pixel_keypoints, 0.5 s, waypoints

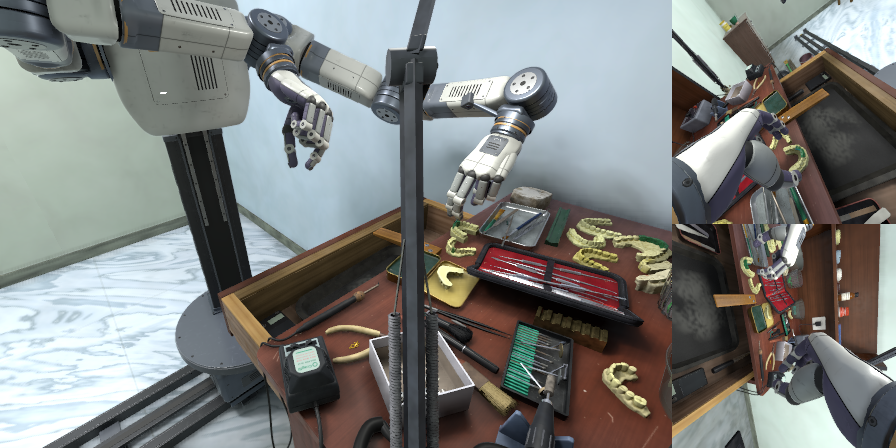R -55 -104 539, -17 98 -4, 95 15 -28, 5, tips 15 32 124, 15 61 126, 6 44 74, -10 40 66, -22 39 60. L 253 -36 640, -3 84 54, 73 -35 59, 59, tips 15 -10 124, 24 -84 125, 7 -84 126, -10 -40 66, -21 -39 60. Base. Camera 1134, -4 -87 -49

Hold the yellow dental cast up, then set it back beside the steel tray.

R477299497456403499472406496t500500500i500501500m500500500r500500500l501500500 L644382498638461501617482496t500500500i500500500m500500500r500500499l501500499 B490544474
